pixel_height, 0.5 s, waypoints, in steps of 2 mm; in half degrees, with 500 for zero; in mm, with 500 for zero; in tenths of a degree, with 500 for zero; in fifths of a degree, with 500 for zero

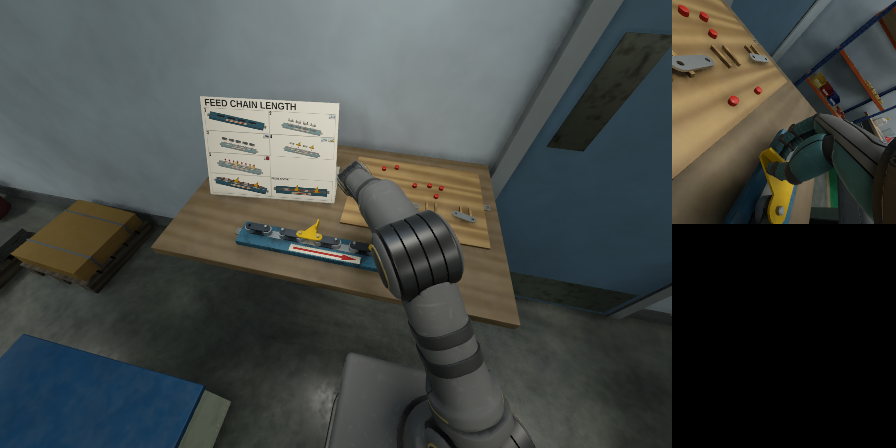R 146 583 437, -1 100 -3, 97 0 -24, 14, tips 13 26 105, 20 52 105, 6 53 105. Base. Head 13 50. Camera 1504, 0 77 64, 100 0 0

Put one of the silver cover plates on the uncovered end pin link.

R391230476500500500501t500500500i500499500m499500500
